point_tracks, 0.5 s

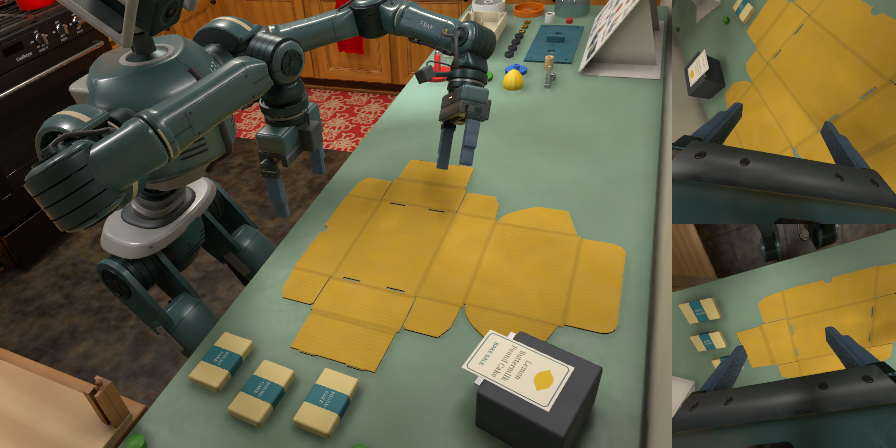R -55 -57 882, 12 79 61, 43 -59 68, 110. L 207 -111 991, -16 99 2, -14 -4 99, 110. Base. Camera 675, -12 -79 -61
0: (286.3, 116.9, 0.810)
1: (279.2, 210.2, 0.838)
2: (318.6, 164.4, 0.926)
10: (464.1, 91.6, 0.989)
11: (441.1, 162.0, 1.055)
12: (466.6, 156.7, 0.927)
base: (0.000, 0.000, 0.000)

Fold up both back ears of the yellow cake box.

0: (286.5, 117.1, 0.809)
1: (279.3, 210.4, 0.838)
2: (318.7, 164.6, 0.926)
10: (473.8, 86.7, 1.008)
11: (471.2, 141.8, 1.114)
12: (465.7, 162.3, 1.001)
